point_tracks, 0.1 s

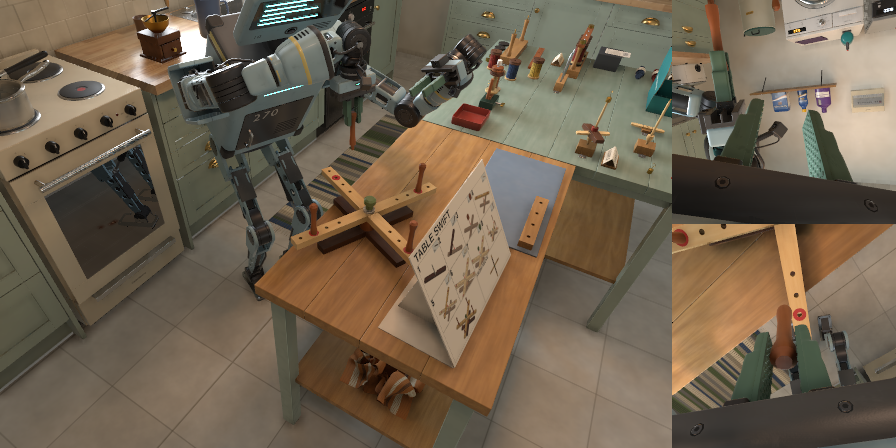R 45 -280 1185, 2 76 65, -84 37 -40, 20. L 221 -348 1163, -72 62 -32, 57 26 -78, 36. Base. Camera 1661, 3 -75 -67
0: (351.9, 74.6, 1.107)
1: (358.0, 116.4, 1.193)
2: (345.5, 120.5, 1.177)
10: (448.2, 67.1, 1.201)
11: (427.0, 90.6, 1.141)
12: (411.7, 90.2, 1.185)
base: (0.000, 0.000, 0.000)

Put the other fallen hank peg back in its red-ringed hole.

0: (345.7, 88.6, 1.148)
1: (349.5, 128.1, 1.235)
2: (337.8, 131.4, 1.220)
10: (448.1, 67.2, 1.201)
11: (426.8, 90.8, 1.141)
12: (411.6, 90.3, 1.185)
